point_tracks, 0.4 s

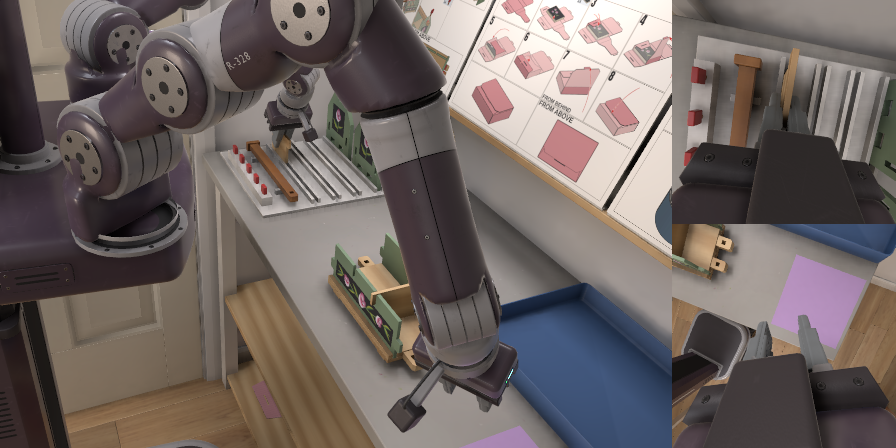R 153 188 755, 22 53 82, 82 35 -45, 34. L -133 -200 1567, -27 48 83, 91 -17 39, 10. Base. Camera 734, 7 -84 -53
0: (462.5, 348.4, 0.656)
1: (448.0, 376.6, 0.767)
2: (491.0, 398.3, 0.743)
10: (289.7, 107.0, 1.467)
11: (284.9, 138.0, 1.573)
12: (273.2, 139.5, 1.562)
base: (0.000, 0.000, 0.000)

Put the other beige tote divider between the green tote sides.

0: (462.3, 348.8, 0.656)
1: (447.9, 376.8, 0.766)
2: (490.9, 398.6, 0.742)
10: (290.7, 79.0, 1.433)
11: (283.6, 112.8, 1.537)
12: (275.5, 113.8, 1.529)
